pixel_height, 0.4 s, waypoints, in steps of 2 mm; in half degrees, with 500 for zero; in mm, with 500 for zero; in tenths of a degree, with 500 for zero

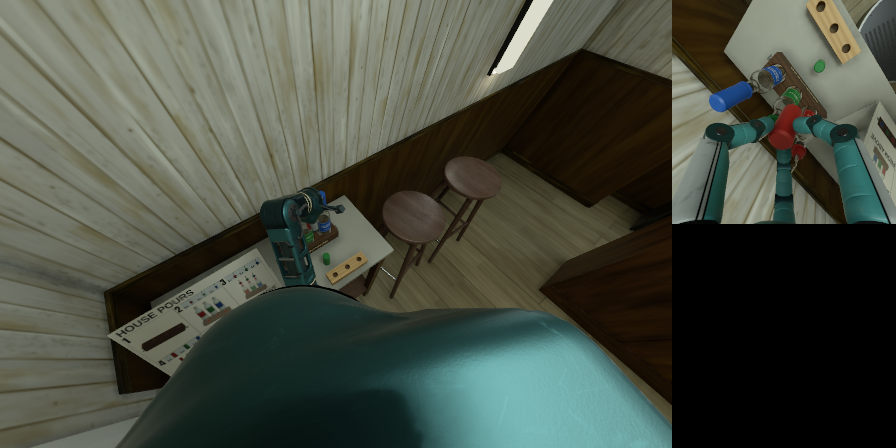R -84 597 391, -4 95 31, -60 23 -77, 27, tips 0 -22 152, 18 11 152, -19 11 151. Base. Camera 1708, 0 85 52, 100 0 0

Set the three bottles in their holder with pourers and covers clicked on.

R277207577496477499485t500514494i482490490m518489490 B500500500
